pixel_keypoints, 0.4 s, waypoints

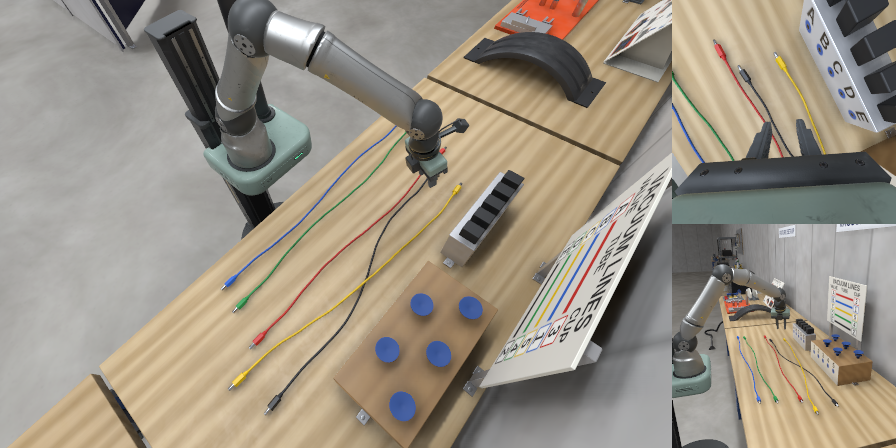R 239 -124 842, 29 38 88, 41 77 -48, 34. Base. Camera 822, -6 -51 -86

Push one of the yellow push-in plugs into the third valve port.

R625406600613424591631437602
